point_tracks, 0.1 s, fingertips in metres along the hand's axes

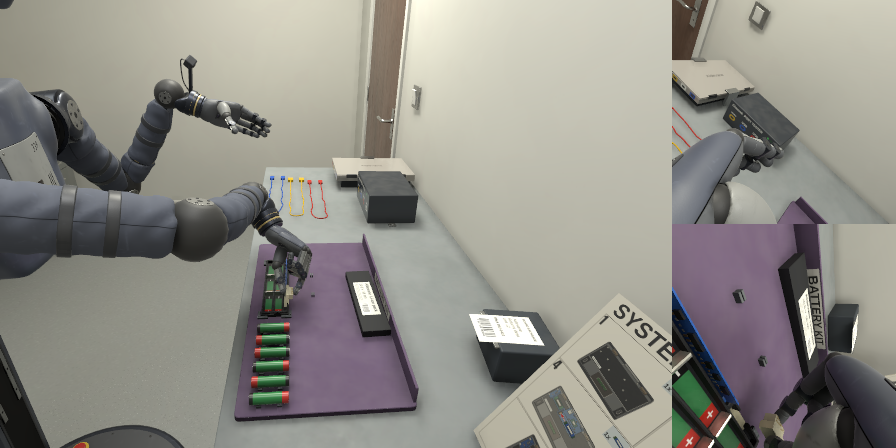R -99 141 864, -5 95 -29, 98 9 15, 4, tips 15 31 124, 16 57 125, 6 44 65, -10 41 58, -21 40 52. L -221 -251 1028, 72 63 -29, -55 28 -78, 96, tips 15 12 123, 21 -106 124, 4 -106 125, -13 -107 122, -28 -104 102. Camera 566, 4 -90 -44
0: (294.2, 234.6, 0.899)
1: (284.5, 287.1, 0.862)
2: (295.4, 287.8, 0.866)
3 thumb: (0.015, 0.031, 0.124)
4 index: (0.016, 0.057, 0.125)
5 middle: (0.006, 0.044, 0.065)
6 ring: (-0.010, 0.041, 0.058)
7 little: (-0.021, 0.040, 0.052)
10: (220.5, 102.0, 1.062)
11: (233.3, 128.9, 0.983)
12: (265.4, 124.9, 1.074)
13 thumb: (0.015, 0.012, 0.123)
14 index: (0.021, -0.106, 0.124)
15 middle: (0.004, -0.106, 0.125)
16 ring: (-0.013, -0.107, 0.122)
17 little: (-0.028, -0.104, 0.102)

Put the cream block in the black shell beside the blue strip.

0: (291.7, 234.1, 0.913)
1: (282.7, 285.7, 0.875)
2: (291.8, 286.4, 0.878)
3 thumb: (0.016, 0.042, 0.120)
4 index: (0.018, 0.045, 0.121)
5 middle: (0.006, 0.045, 0.064)
6 ring: (-0.010, 0.041, 0.057)
7 little: (-0.021, 0.041, 0.052)
10: (220.6, 101.8, 1.062)
11: (233.4, 128.8, 0.982)
12: (265.6, 124.8, 1.073)
